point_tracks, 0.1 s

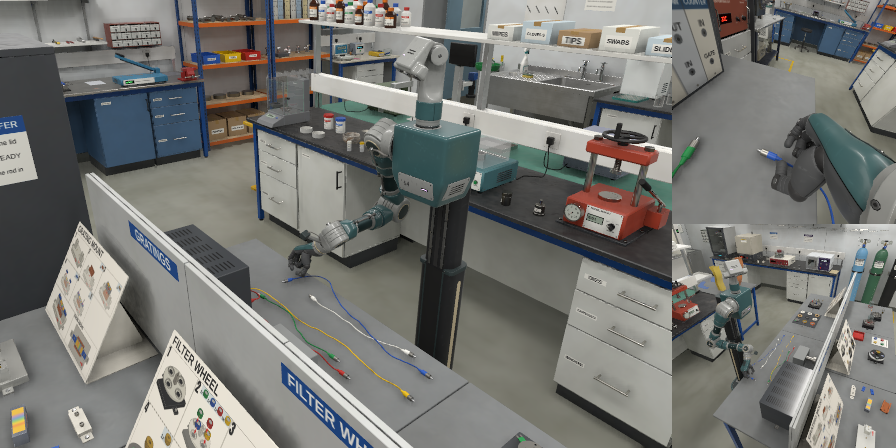R -144 172 1794, -37 91 18, -55 -37 75, 11, tips 17 29 107, 17 66 107, 6 43 74, -10 40 66, -21 39 59. Base. Camera 946, 1 -91 -42
0: (306.0, 241.4, 1.772)
1: (295.5, 274.8, 1.783)
2: (291.1, 270.8, 1.806)
3: (0.017, 0.029, 0.107)
4: (0.017, 0.066, 0.107)
5: (0.006, 0.043, 0.074)
6: (-0.010, 0.040, 0.066)
7: (-0.021, 0.039, 0.059)
base: (0.000, 0.000, 0.000)

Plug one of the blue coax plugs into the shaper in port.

0: (302.1, 246.4, 1.776)
1: (291.7, 279.8, 1.785)
2: (287.4, 275.8, 1.809)
3: (0.017, 0.028, 0.106)
4: (0.017, 0.066, 0.108)
5: (0.006, 0.044, 0.074)
6: (-0.010, 0.040, 0.065)
7: (-0.022, 0.039, 0.059)
